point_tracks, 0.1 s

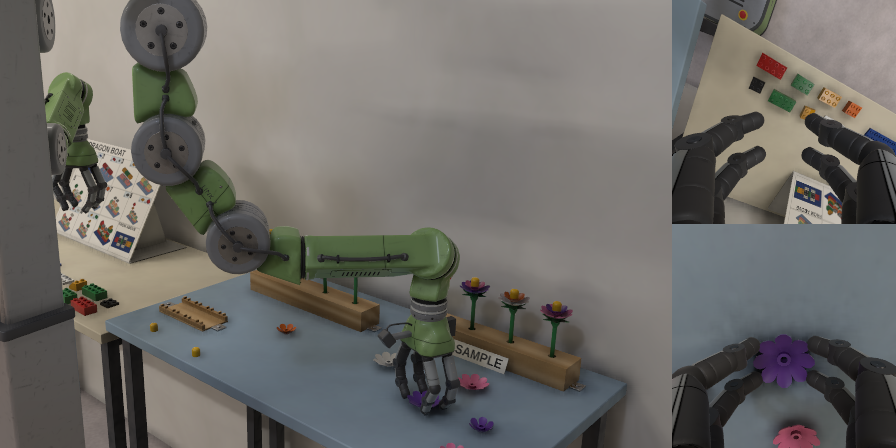R 149 291 1308, -1 96 29, -47 -26 84, 42, tips 18 -29 147, 18 29 146, -18 29 147, -18 -29 147. L -589 -46 1780, -1 96 29, -96 -9 26, 36, tips 18 26 147, 18 -26 147, -18 -25 147, -18 26 147. Base. Camera 1453, 1 -96 -29
0: (426.6, 330.0, 1.274)
1: (433.9, 403.5, 1.282)
2: (413.2, 387.0, 1.335)
3: (0.018, -0.029, 0.147)
4: (0.018, 0.029, 0.146)
5: (-0.018, 0.029, 0.147)
6: (-0.018, -0.029, 0.147)
10: (74.5, 151.6, 1.745)
11: (68.3, 201.9, 1.787)
12: (89.7, 204.0, 1.772)
13: (0.018, 0.026, 0.147)
14: (0.018, -0.026, 0.147)
15: (-0.018, -0.025, 0.147)
16: (-0.018, 0.026, 0.147)
base: (0.000, 0.000, 0.000)

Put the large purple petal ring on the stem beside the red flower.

0: (426.3, 324.8, 1.273)
1: (431.1, 396.3, 1.288)
2: (415.2, 384.1, 1.328)
3: (0.018, -0.026, 0.146)
4: (0.018, 0.025, 0.146)
5: (-0.018, 0.026, 0.146)
6: (-0.018, -0.026, 0.146)
10: (74.4, 151.5, 1.745)
11: (68.3, 201.9, 1.787)
12: (89.7, 203.9, 1.772)
15: (-0.018, -0.026, 0.147)
